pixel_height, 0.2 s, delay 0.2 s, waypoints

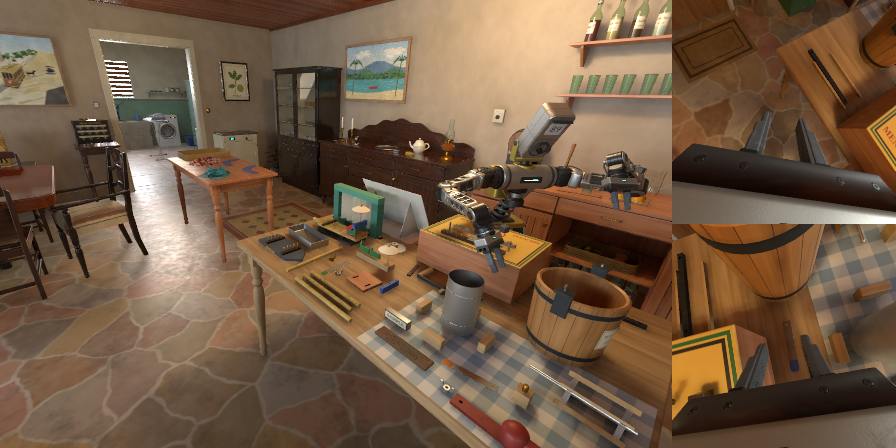R 601 564 973, 34 84 -43, -79 0 -62, 46. L 1206 409 1221, -3 84 -54, -100 0 7, 35. Base. Camera 729, 1 39 92, 100 -2 0

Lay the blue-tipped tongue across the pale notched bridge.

R494278117500500500500 L621206320500499500500 B500500500
